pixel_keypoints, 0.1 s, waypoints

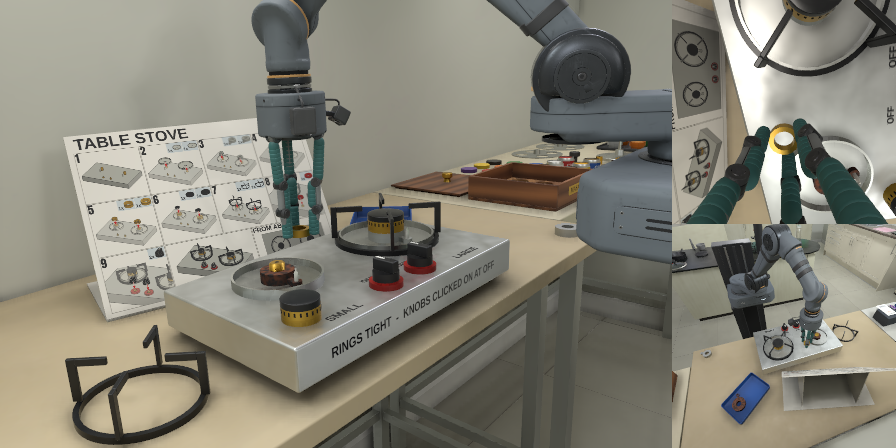R -57 2 871, 4 96 26, 98 1 -19, 32. Camera 356, -5 -96 -27

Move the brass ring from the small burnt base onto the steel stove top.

R459390514459504512470505516
